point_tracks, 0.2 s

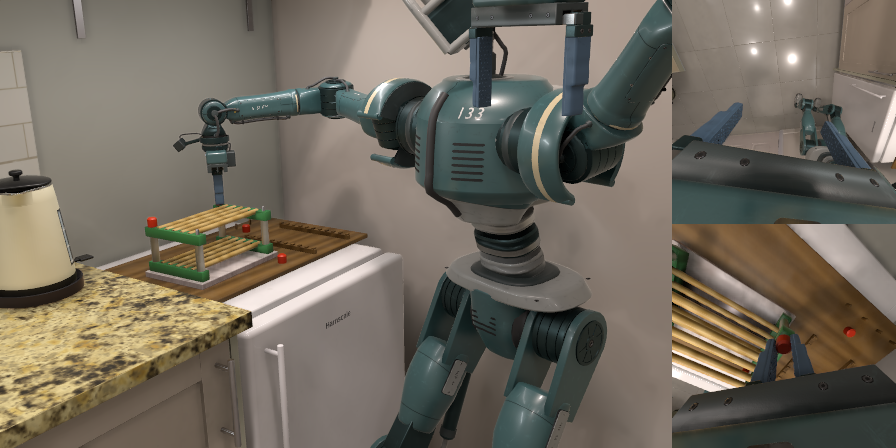R -283 -63 1724, 3 96 27, -19 -26 95, 20. L 195 -129 733, 4 96 27, -56 -20 81, 110. Base. Camera 535, -4 -96 -27
0: (214.4, 148.1, 1.691)
1: (218.8, 198.9, 1.705)
2: (218.1, 195.2, 1.743)
10: (527.3, -24.1, 0.701)
11: (478.1, 95.0, 0.785)
12: (575.7, 102.7, 0.681)
base: (0.000, 0.000, 0.000)

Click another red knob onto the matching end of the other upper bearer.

0: (214.3, 148.0, 1.692)
1: (218.8, 199.3, 1.700)
2: (218.0, 194.8, 1.748)
10: (527.5, -24.2, 0.701)
11: (478.3, 94.9, 0.786)
12: (575.8, 102.6, 0.681)
